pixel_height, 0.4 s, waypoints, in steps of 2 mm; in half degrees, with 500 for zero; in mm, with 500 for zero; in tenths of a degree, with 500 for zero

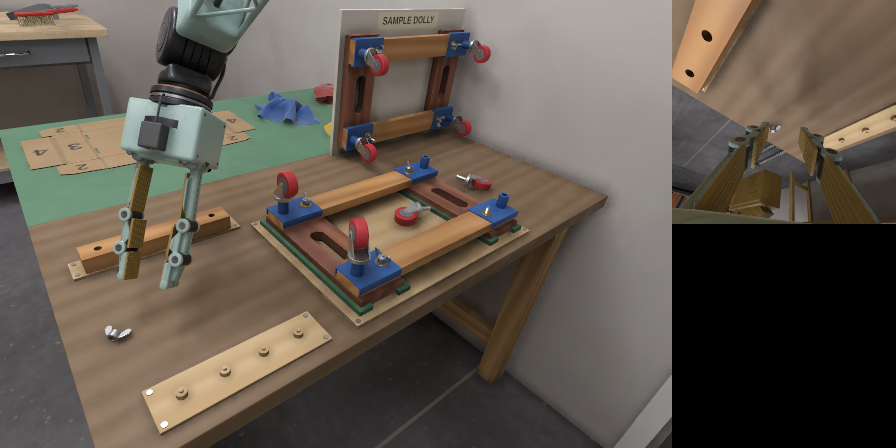R -249 412 489, -12 83 -54, 97 -1 -24, 56. Base. Camera 1297, 4 54 84, 100 -7 0

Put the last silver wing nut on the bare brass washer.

R129276435479488506500 B500500500
